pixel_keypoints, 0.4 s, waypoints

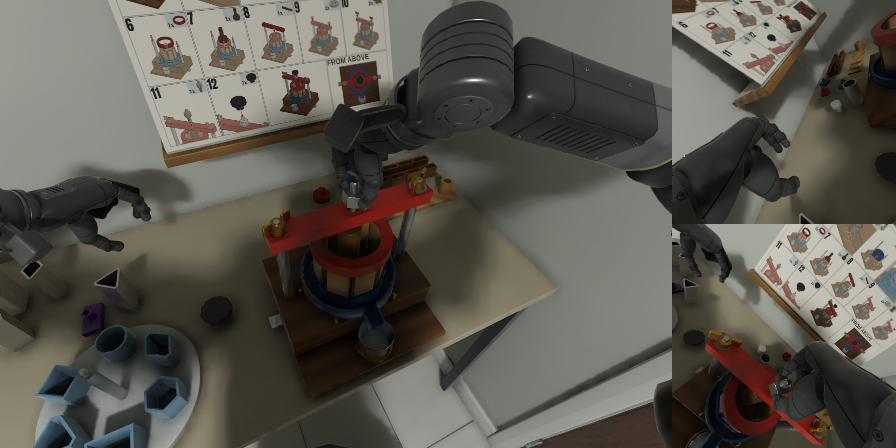R 26 -44 444, -2 68 73, -56 -62 56, 13, tips 14 27 124, 15 67 125, 7 43 65, -10 41 58, -21 40 53. L -339 8 522, 8 47 88, -37 83 -42, 44, tips 15 -17 125, 23 -77 126, 6 -76 125, -10 -41 66, -21 -39 60. Base. Head -13 43. Camera 578, 2 -67 -74

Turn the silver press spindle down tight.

R522333496520466493511439505t500497500i500503500m500500502r500499502l500499501 L232442500280529502303483498t500500500i500500500m500500500r500500500l500500500
